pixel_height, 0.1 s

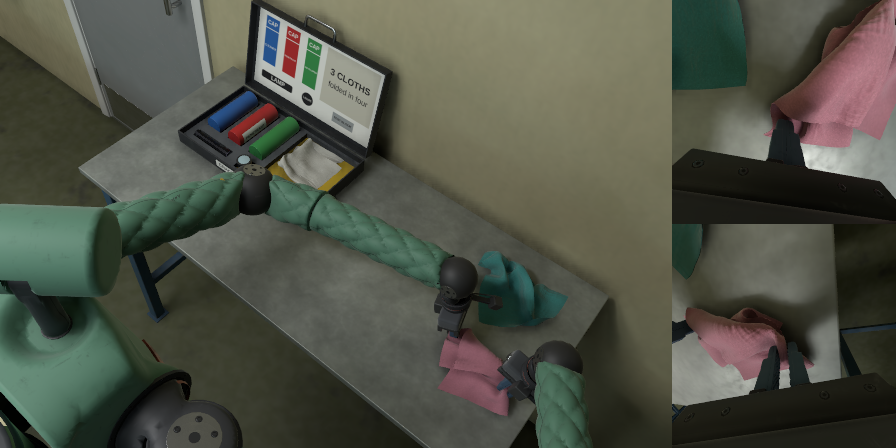R 412 1281 548, -19 97 17, 74 26 -62, 13. L 320 1302 697, 15 99 -7, -42 0 -91, 0. Base. Camera 1317, 3 79 61, 100 -3 0

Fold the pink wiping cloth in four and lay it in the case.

R507388039500500500517 L453331012500500500504 B500500500
